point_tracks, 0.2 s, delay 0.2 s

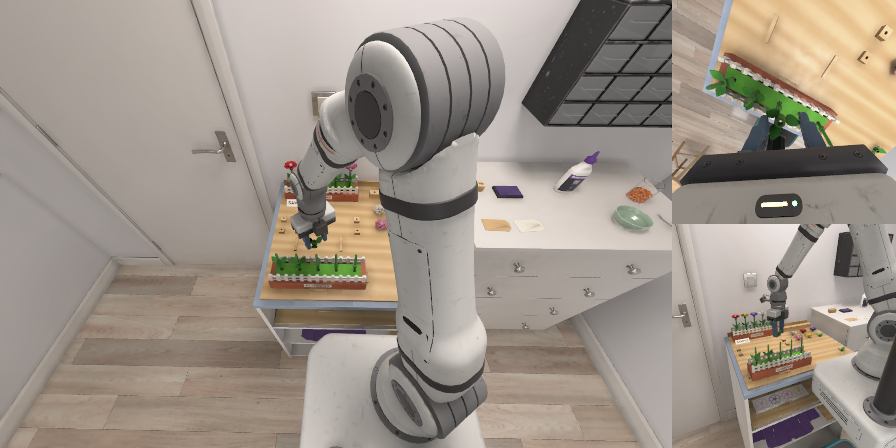R -59 48 725, 1 63 77, 84 -42 34, 44. Base. Head 2 51. Camera 793, 0 -63 -78
0: (311.6, 212.2, 0.632)
1: (305.4, 244.4, 0.714)
2: (324.2, 234.8, 0.736)
base: (0.000, 0.000, 0.000)
head: (0.031, 0.890)

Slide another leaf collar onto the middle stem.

0: (310.0, 214.2, 0.639)
1: (303.7, 245.3, 0.722)
2: (322.3, 237.0, 0.741)
head: (0.029, 0.888)
